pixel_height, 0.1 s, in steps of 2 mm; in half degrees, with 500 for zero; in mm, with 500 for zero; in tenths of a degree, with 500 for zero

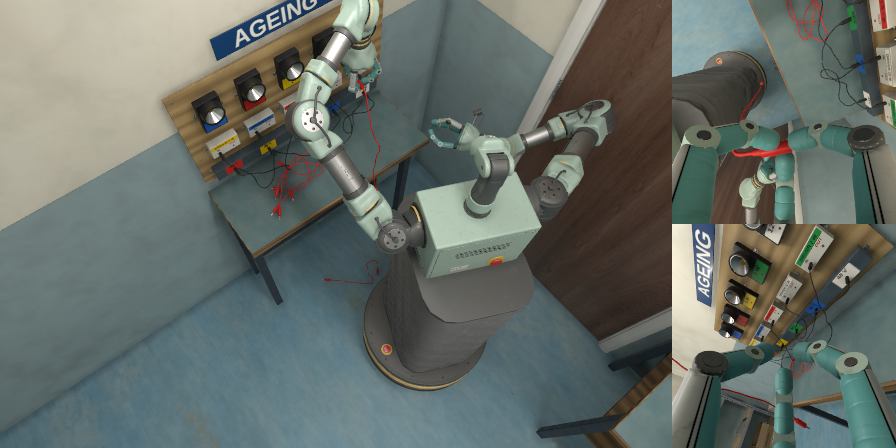R 288 1262 1000, -90 0 43, 0 100 0, 22, tips 0 -19 146, 16 9 146, -16 9 146. L 28 990 936, -1 100 0, -67 0 74, 11, tips 0 13 131, 12 -7 131, -13 -6 131. Base. Camera 2298, -3 89 45, 100 3 0

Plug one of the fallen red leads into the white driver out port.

R433126518500500500501t500500500i500500500m500500500 L349076655501508500489t500498499i497500498m506504496 B500500500
